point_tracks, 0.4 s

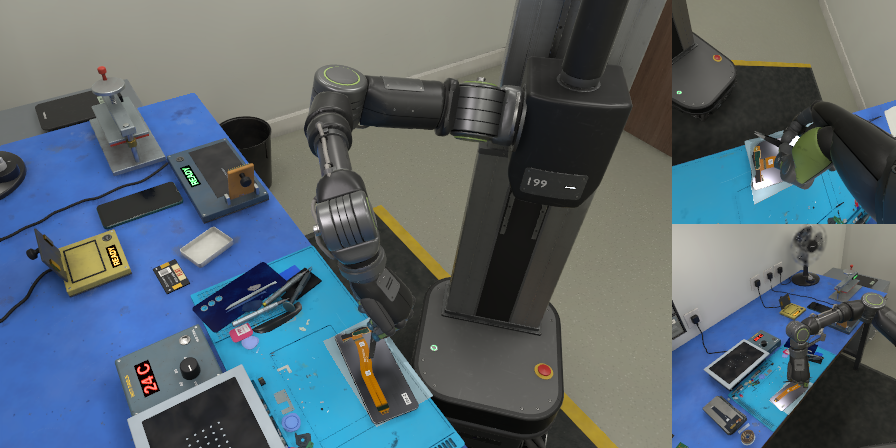R 63 145 830, -28 59 76, 87 49 -5, 0, tips 18 42 97, 23 56 95, 7 50 61, -12 48 55, -26 45 51. Camera 1502, -1 -73 -69
0: (405.1, 277.4, 0.739)
1: (369.8, 313.6, 0.830)
2: (381.1, 320.0, 0.829)
3: (0.018, 0.042, 0.097)
4: (0.023, 0.056, 0.095)
5: (0.007, 0.050, 0.061)
6: (-0.012, 0.048, 0.055)
7: (-0.026, 0.045, 0.051)

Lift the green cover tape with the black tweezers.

0: (420.4, 281.1, 0.753)
1: (375.3, 322.5, 0.830)
2: (386.7, 326.9, 0.834)
3: (0.023, 0.056, 0.087)
4: (0.025, 0.045, 0.086)
6: (-0.012, 0.048, 0.056)
7: (-0.026, 0.046, 0.052)
